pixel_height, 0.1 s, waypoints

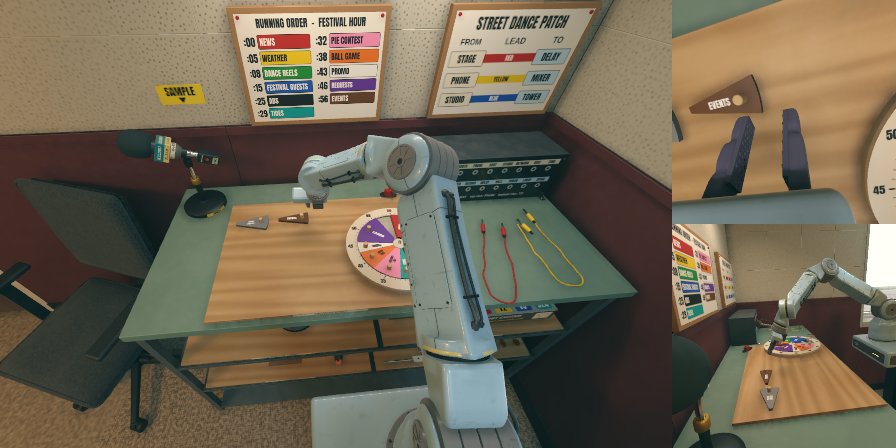R -57 601 697, -3 90 44, 100 1 5, 28. Camera 702, 0 71 71, 100 0 0

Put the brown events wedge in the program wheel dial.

R309203094500531499500
